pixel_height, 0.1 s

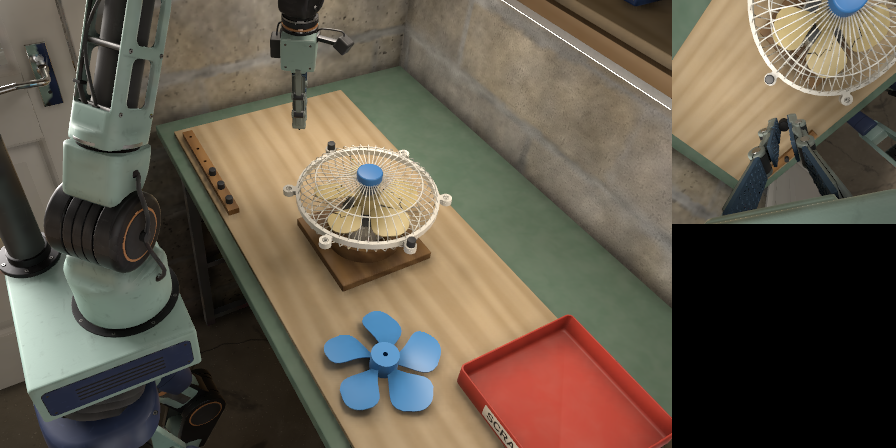R -36 685 989, 0 100 1, -4 1 -100, 14. Base. Camera 913, 4 70 71, 100 -5 0

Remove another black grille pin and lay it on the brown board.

R272106227500500501486 B500500500
